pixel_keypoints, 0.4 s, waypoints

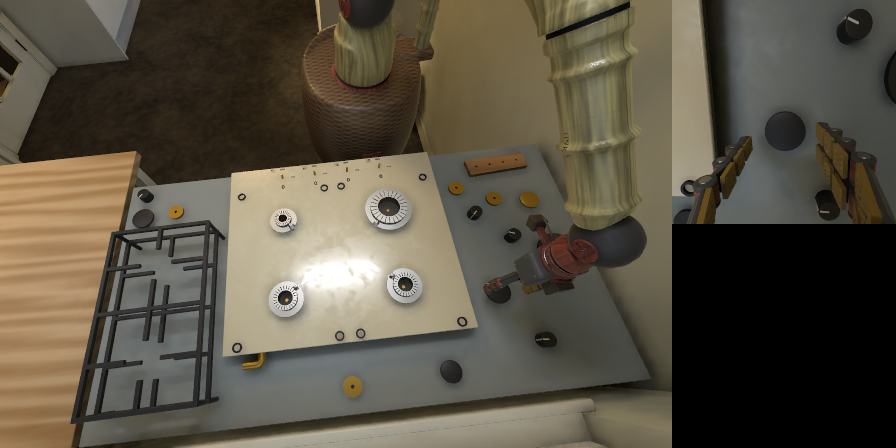R 386 138 675, 3 42 91, 99 -16 4, 75. Base. Camera 747, -4 -42 -91

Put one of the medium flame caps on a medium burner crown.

R690576561 B500500500
